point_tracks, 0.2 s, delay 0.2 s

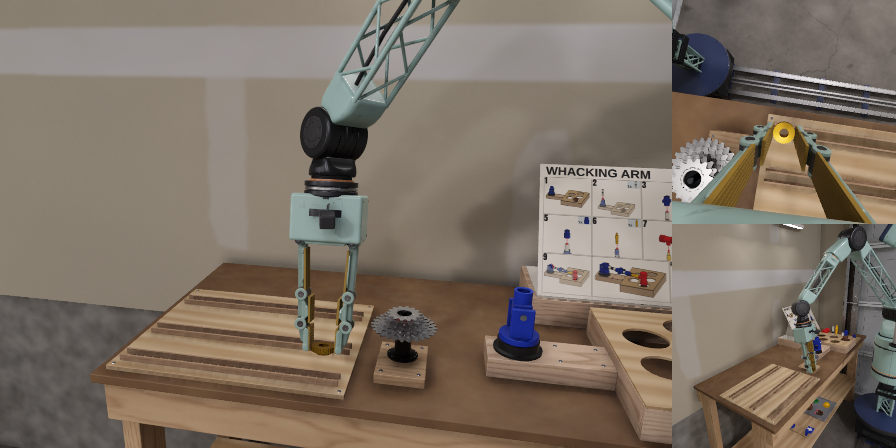R -20 190 920, -5 100 7, -98 -6 18, 41. Base. Camera 519, 1 -96 -27
0: (326.5, 264.7, 0.912)
1: (340.7, 336.7, 0.914)
2: (305.8, 333.2, 0.925)
base: (0.000, 0.000, 0.000)

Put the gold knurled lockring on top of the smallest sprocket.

0: (326.5, 243.2, 0.901)
1: (338.1, 315.7, 0.905)
2: (308.4, 313.1, 0.914)
